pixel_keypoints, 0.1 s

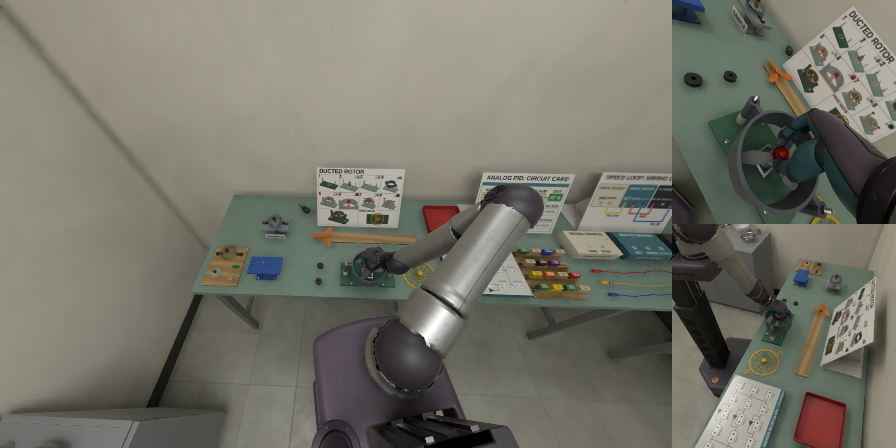R 135 179 947, -1 62 79, -45 -70 55, 17, tips 12 28 125, 24 58 124, 6 61 125, -10 43 56, -22 42 51. Base. Head -10 52. Camera 942, 0 -62 -79

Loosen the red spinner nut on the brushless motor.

R536540499534564507529560492t505519494i499498499m500492497r500500500l500500500 B500500500 E501499
